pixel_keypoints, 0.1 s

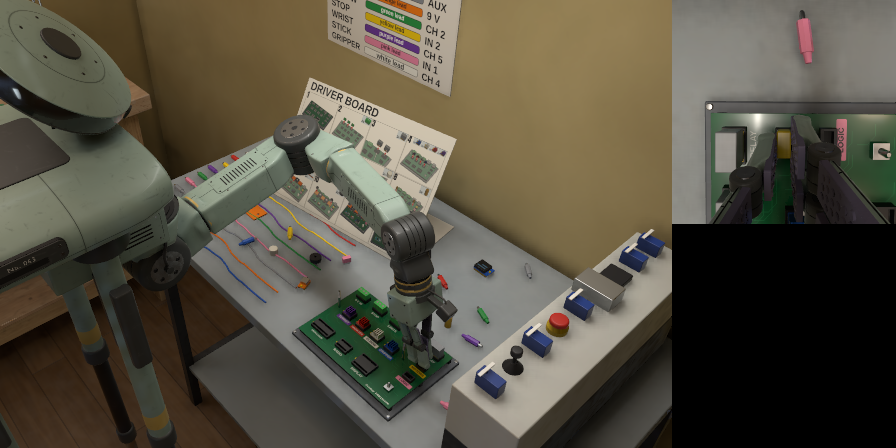R 156 233 1189, 16 87 47, -75 42 -52, 9. Base. Camera 995, 0 -77 -63

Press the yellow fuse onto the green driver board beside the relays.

R577614505587689503580698507 B500500500
